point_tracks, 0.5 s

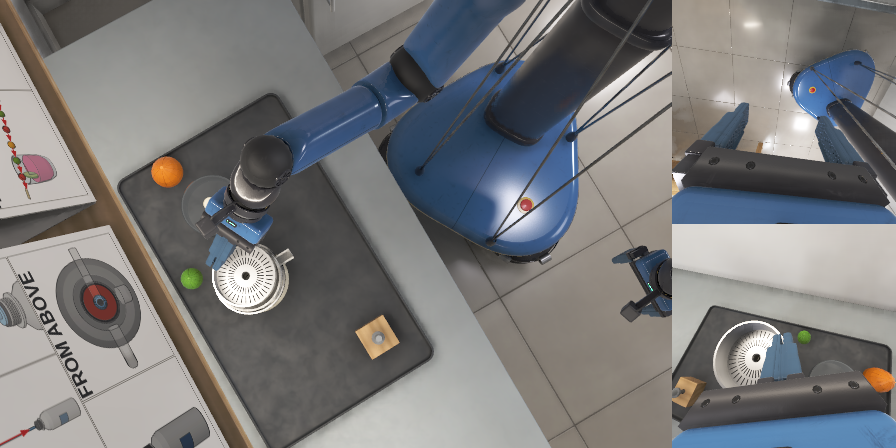R -194 56 1150, -42 65 63, -83 -56 3, 2. L 552 109 1297, -2 13 99, -46 -88 11, 94. Base. Camera 1354, 1 -10 -99
0: (241.2, 208.5, 1.074)
1: (221.9, 261.4, 1.149)
2: (210.8, 253.8, 1.150)
10: (666.0, 278.8, 1.178)
11: (619.2, 254.6, 1.303)
12: (650.2, 309.9, 1.291)
base: (0.000, 0.000, 0.000)

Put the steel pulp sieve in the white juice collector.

0: (240.7, 210.6, 1.074)
1: (221.3, 263.1, 1.149)
2: (211.2, 256.3, 1.150)
10: (666.1, 278.6, 1.178)
11: (619.3, 254.5, 1.303)
12: (650.3, 309.8, 1.291)
